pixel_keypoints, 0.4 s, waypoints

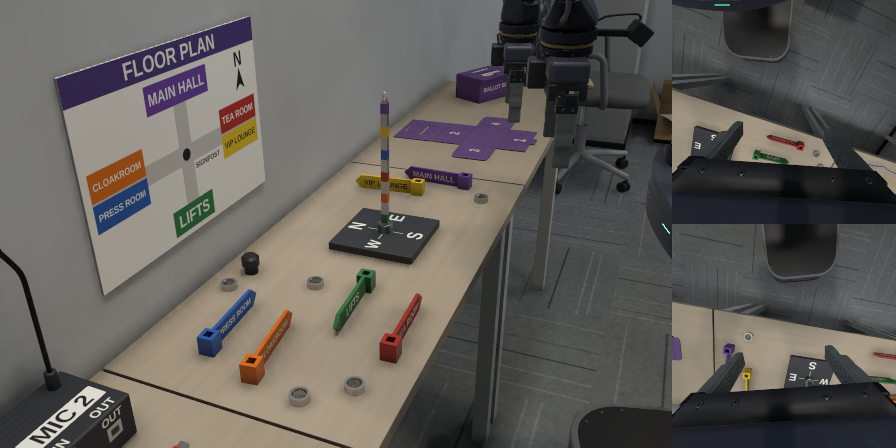R 329 -220 1266, 4 90 44, -18 44 -88, 110. L 296 -110 917, 4 90 44, -18 44 -88, 110. Base. Camera 1381, -4 -90 -44

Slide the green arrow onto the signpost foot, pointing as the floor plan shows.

R679226500672309500675340500 L725245500720405500711356500 B567542448
